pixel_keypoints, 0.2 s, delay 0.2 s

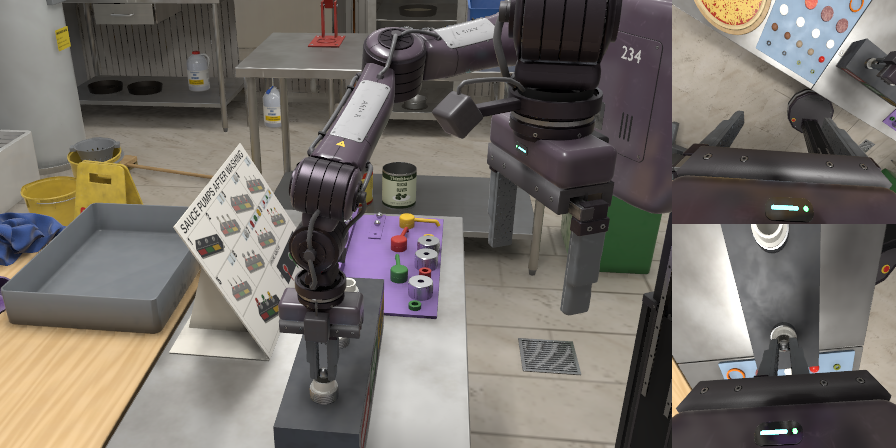R -18 208 1043, 2 90 44, 99 5 -15, 14. L 170 33 622, 2 90 44, -29 -42 86, 110. Base. Camera 1601, -2 -90 -44

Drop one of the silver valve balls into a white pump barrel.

R484608500471712501502716499 L712357500 B500500500
